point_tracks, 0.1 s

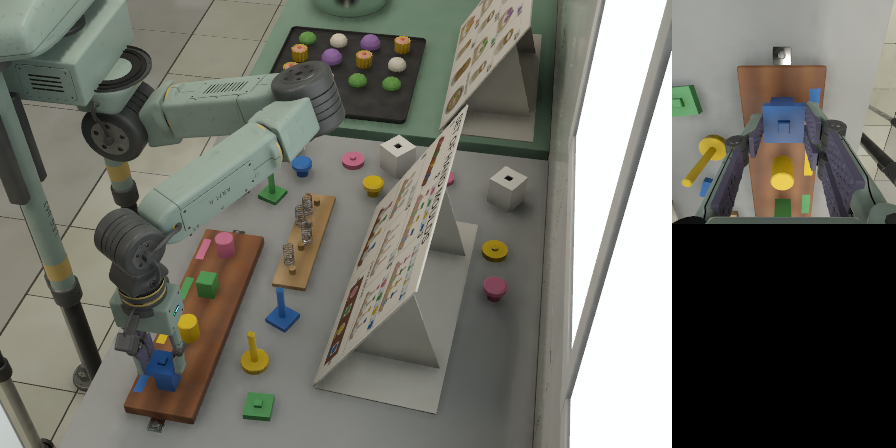R -258 200 1252, 2 72 69, -98 -14 17, 40. Base. Camera 1081, -2 -72 -69
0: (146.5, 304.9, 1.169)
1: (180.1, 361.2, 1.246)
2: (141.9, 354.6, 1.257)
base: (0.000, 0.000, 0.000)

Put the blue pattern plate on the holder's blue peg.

0: (147.2, 307.4, 1.172)
1: (178.5, 363.1, 1.250)
2: (144.7, 357.3, 1.260)
